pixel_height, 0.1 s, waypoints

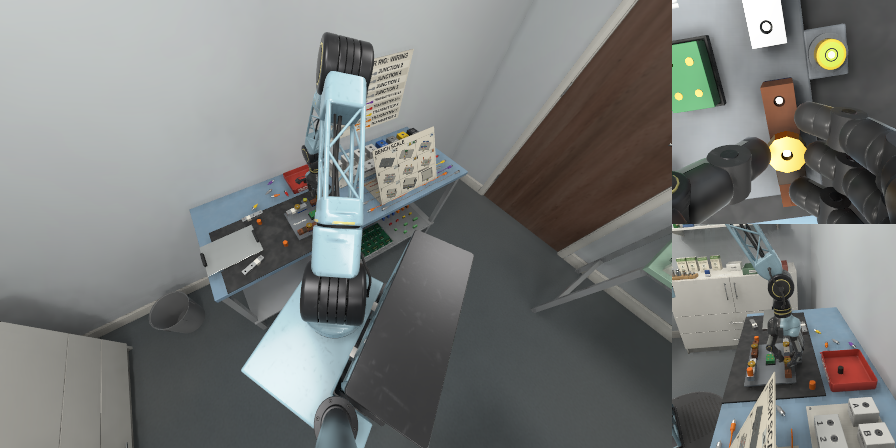R -94 884 799, 0 100 1, -32 0 95, 23, tips 0 -22 175, 30 16 177, 0 25 179, -30 16 177. Base. Camera 968, 0 82 57, 100 0 0

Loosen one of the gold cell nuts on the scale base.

R318195083499444500485t500506498i500500500m500491498r500500500 B500500500
